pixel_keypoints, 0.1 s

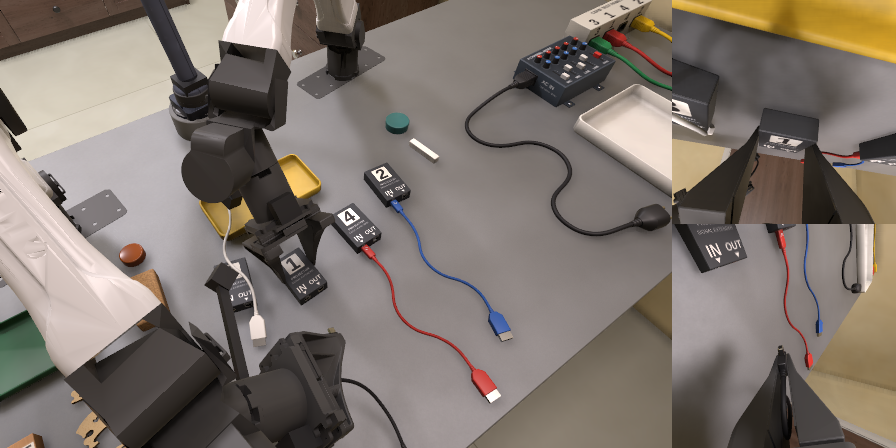R -3 131 474, 70 3 71, 52 -70 -49, 6. L -56 60 591, 40 87 29, 80 -49 35, 45. Camera 535, 0 -58 -81

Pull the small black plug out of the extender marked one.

R404708500492682497501667503 L420450505483542509433588498
